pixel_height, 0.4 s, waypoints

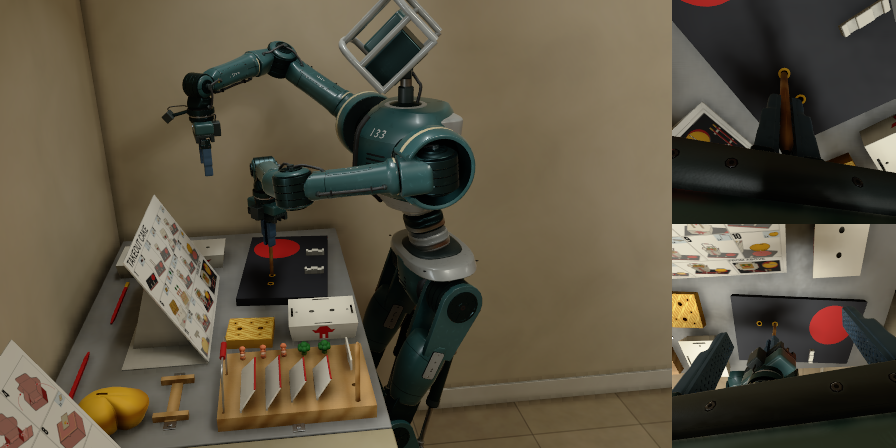R -353 494 1617, 0 100 0, -28 0 96, 110. L -197 708 1595, 1 100 1, 72 0 -70, 9. Base. Camera 836, -1 38 92, 100 2 0

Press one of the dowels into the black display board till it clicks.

R205164342 L269242121500500500491 B500500500
